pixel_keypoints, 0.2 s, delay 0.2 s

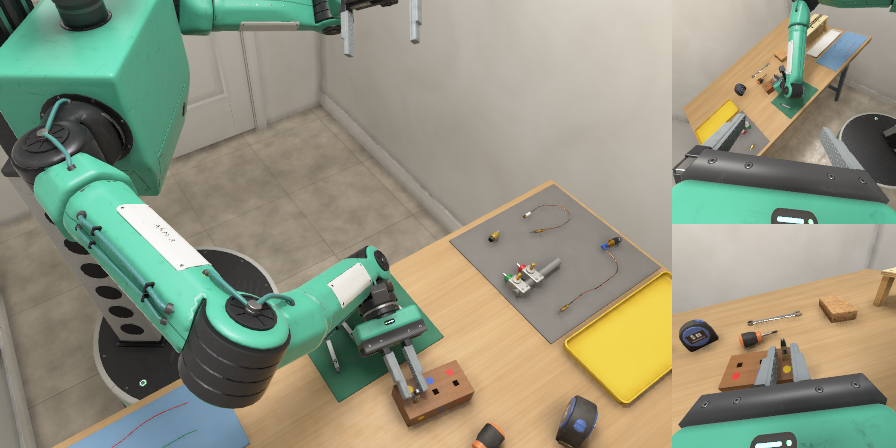R 123 262 803, 36 86 -35, -92 29 -25, 19. L 75 -304 840, 2 100 0, -87 2 50, 110. Camera 842, -1 -65 -76

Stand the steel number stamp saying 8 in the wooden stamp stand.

R543622493583718506560734504 L542131500509239500580216500
